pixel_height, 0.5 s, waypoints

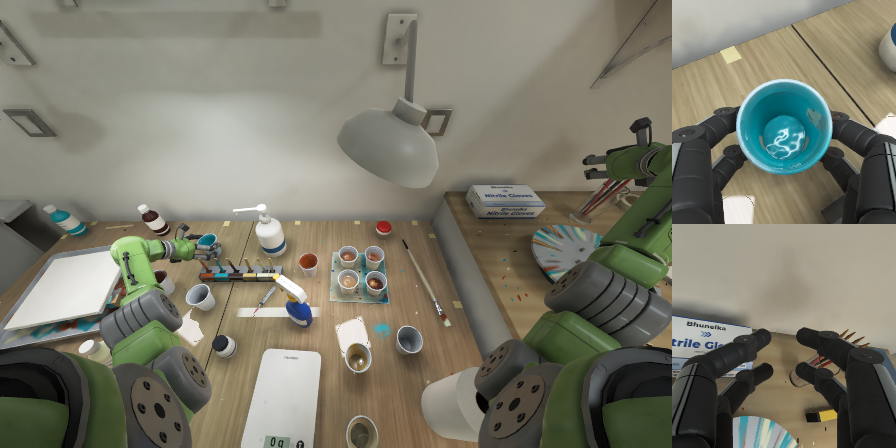R 701 329 513, 36 50 79, 88 -47 -10, 22, tips 18 -19 146, 18 19 146, -18 19 146, -18 -19 146. L -488 703 515, 35 71 61, 86 0 -50, 47, tips 19 32 146, 18 -31 147, -18 -29 146, -18 30 146. Base. Head 0 48. Camera 751, 0 74 67, 100 0 0

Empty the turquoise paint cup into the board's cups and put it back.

R602161422500500500499t500500500i500500500m500500500r500500500 L202232125500500500485t500498500i500506499m500505499r500496499 B500500500
